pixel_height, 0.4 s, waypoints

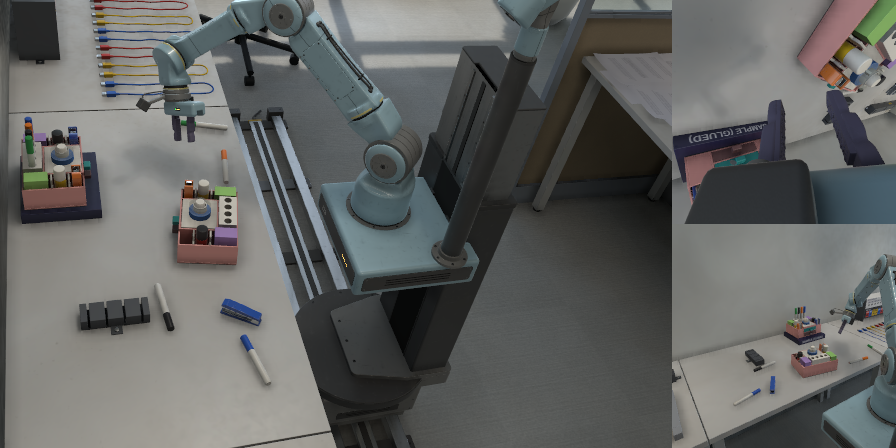R -201 1176 1529, 16 87 -47, 75 -42 -51, 36. Base. Camera 1313, 11 67 73, 99 -16 0

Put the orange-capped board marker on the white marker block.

R198129107469469524500 B500500500
